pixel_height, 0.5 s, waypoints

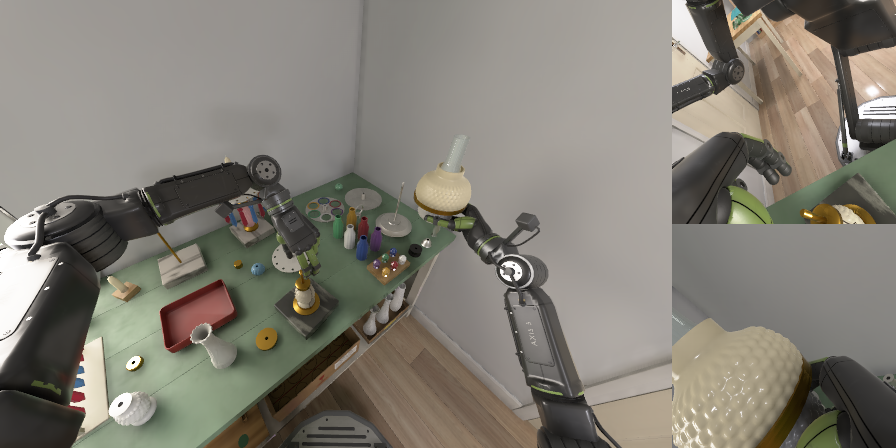R 258 372 452, -82 11 57, 57 0 82, 72, tips 15 5 124, 23 91 125, 5 93 125, -10 43 56, -22 41 51. L -90 439 330, 1 100 0, -70 1 71, 61, tips 15 -9 125, 24 -85 125, 6 -85 125, -10 -40 66, -21 -39 59. Base. Head 1 43. Camera 663, 0 68 73, 100 0 0

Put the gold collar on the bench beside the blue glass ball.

R434208293500500500485t506556483i497469497m501469493r499499500l500500500 L300272179499500500490t500491500i500504500m500504500r500500498l500500498 B500500500 E500500
